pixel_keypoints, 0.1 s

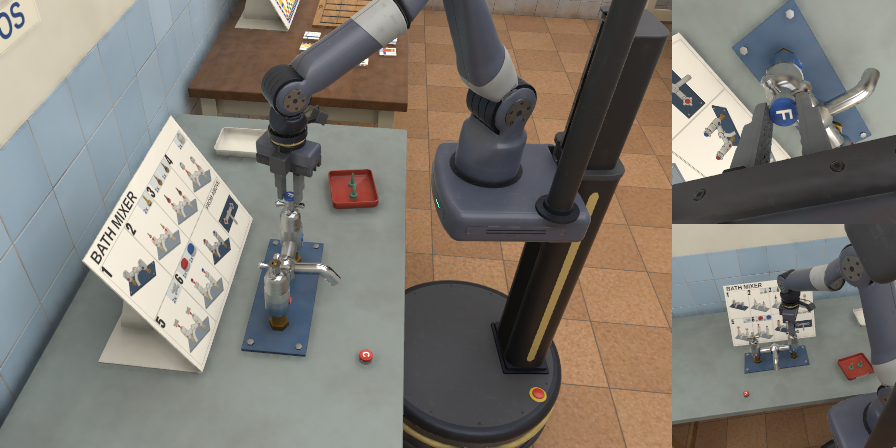R -88 -57 1153, -2 75 66, 91 29 -29, 24. Base. Camera 1732, 2 -75 -66

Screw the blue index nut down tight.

R452378500440449502467461499 B500500500
